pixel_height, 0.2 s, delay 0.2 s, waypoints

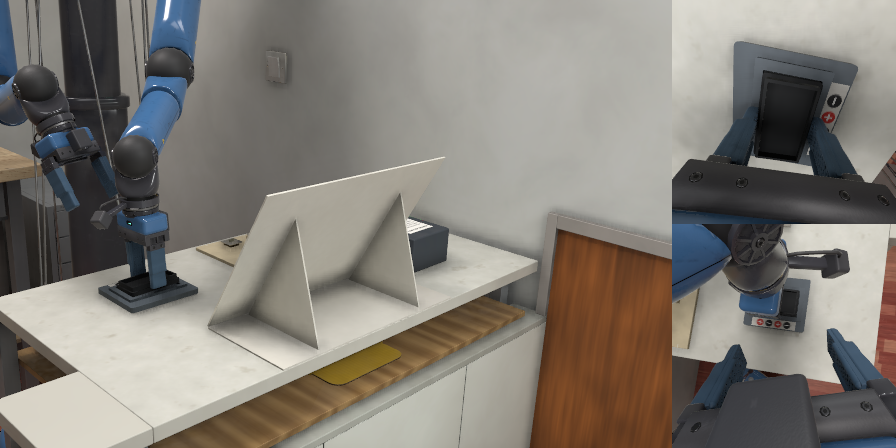R -429 388 1323, 48 84 -24, -46 0 -89, 94. L -325 527 1288, 6 100 -1, -70 5 71, 57. Base. Camera 562, 1 31 95, 100 -4 0

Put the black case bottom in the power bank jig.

R091195175 L148277031501500506490 B500500500
